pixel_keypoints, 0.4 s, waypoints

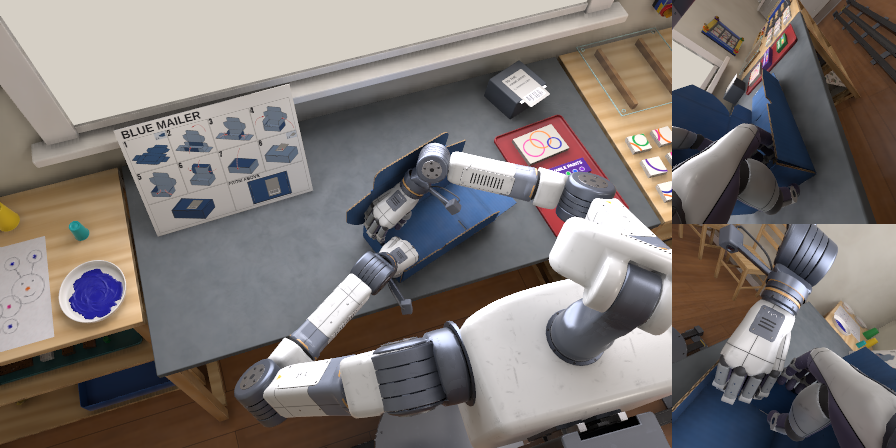R 129 18 1401, -3 45 89, -83 49 -27, 37, tips 14 21 125, 21 72 127, 4 73 126, -12 74 122, -28 76 109. L 150 106 1427, -8 27 96, -78 58 -23, 29, tips 15 -24 125, 21 -68 125, 4 -68 125, -12 -66 122, -28 -71 109. Base. Camera 1349, 0 -46 -89

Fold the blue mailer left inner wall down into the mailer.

R556477507562501507542522507t500500500i499511500m499501500r500500500l500500500 L566548501552570502562558500t500490498i500503499m500504500r500504499l500507500 B500500500
